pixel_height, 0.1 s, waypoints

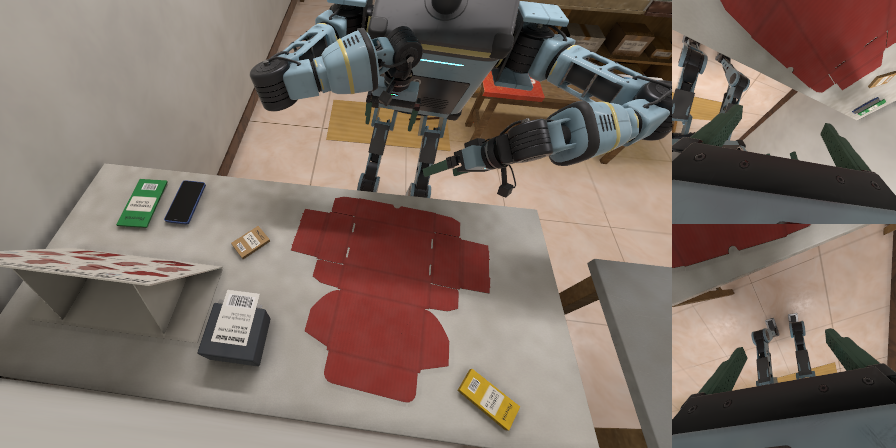R 159 600 715, 0 100 0, -97 0 23, 110. L 284 604 537, -54 78 31, -82 -42 -38, 110. Base. Camera 770, 1 85 53, 100 -1 0

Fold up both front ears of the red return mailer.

L461190135464535475500 B500500500
